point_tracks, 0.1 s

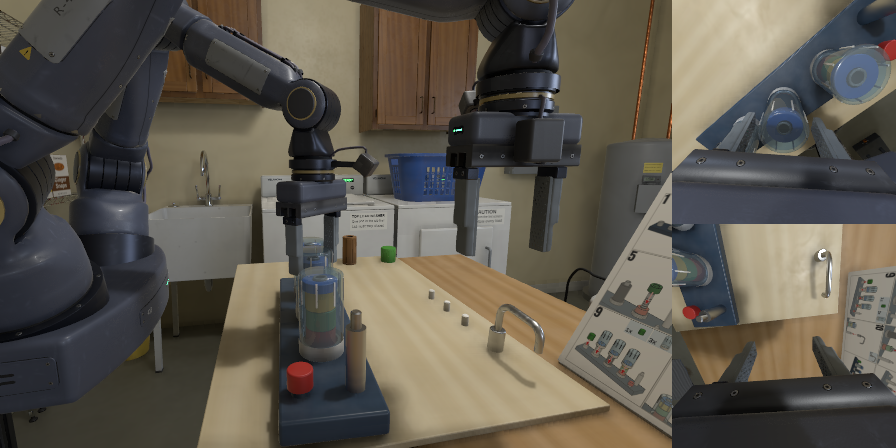R 169 16 351, 1 98 18, 98 -4 18, 72. L -33 55 534, 0 99 17, -58 14 -80, 73. Base. Camera 280, 0 -99 -17
0: (513.1, 115.1, 0.330)
1: (460.7, 241.6, 0.343)
2: (543.4, 237.3, 0.359)
10: (312.2, 180.0, 0.514)
11: (292.8, 266.5, 0.497)
12: (331.1, 252.9, 0.571)
base: (0.000, 0.000, 0.000)

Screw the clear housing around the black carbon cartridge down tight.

0: (513.0, 115.0, 0.330)
1: (460.8, 241.4, 0.343)
2: (543.5, 237.1, 0.360)
10: (312.4, 179.9, 0.514)
11: (297.5, 264.7, 0.505)
12: (327.6, 254.1, 0.563)
